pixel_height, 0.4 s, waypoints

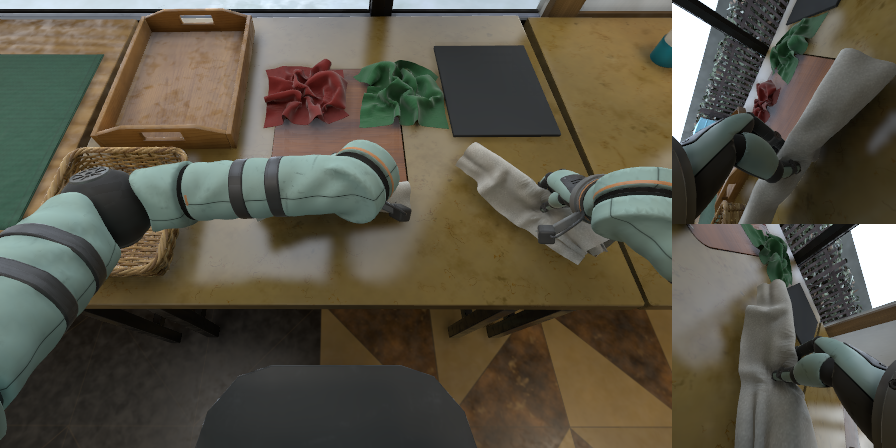R 357 479 277, 26 97 0, 0 0 100, 0, tips 18 45 103, 17 60 105, 4 41 107. L -10 477 307, -26 97 0, 0 0 -100, 1, tips 12 -26 105, 19 -39 105, 4 -41 105. Base. Head 0 52. Camera 542, 0 89 46, 100 0 0

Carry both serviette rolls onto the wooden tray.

R556202085500500500501t496508496i500497500m500493497 L329186087500500500499t502485495i498508496m500505497 B500500500 E500500
